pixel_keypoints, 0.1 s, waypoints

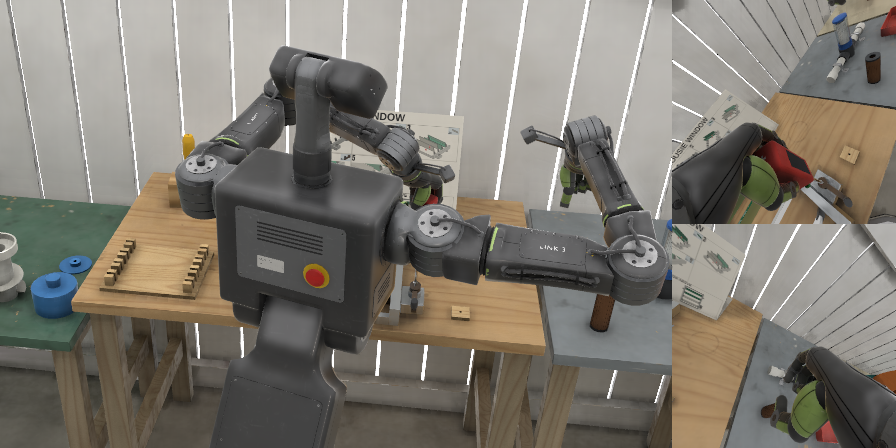R 466 -45 1697, -3 85 53, 38 -48 79, 10, tips 18 29 106, 18 65 108, 6 43 74, -10 40 66, -21 39 60. L 184 -12 1760, -4 85 52, -59 40 -70, 36, tips 15 -22 124, 21 -72 125, 4 -73 125, -12 -67 121, -27 -69 109. Base. Camera 1134, 3 -85 -52

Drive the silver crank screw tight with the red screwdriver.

R739386500727470502729462499t500500500i500500499m500500500r500500500l499500499 L591416501581498504591486498t502468489i500519495m500511497r501503499l500499500 B501500500
